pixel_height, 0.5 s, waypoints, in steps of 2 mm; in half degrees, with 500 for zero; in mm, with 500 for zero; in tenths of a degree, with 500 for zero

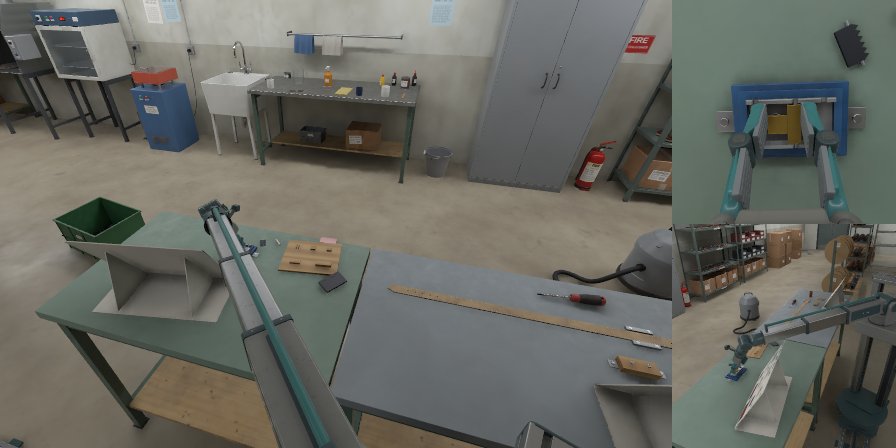R -391 827 1021, 11 91 39, 96 0 -27, 31. Base. Camera 1716, 0 58 81, 100 0 0

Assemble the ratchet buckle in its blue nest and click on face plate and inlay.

R236243444500500500515 B500500500
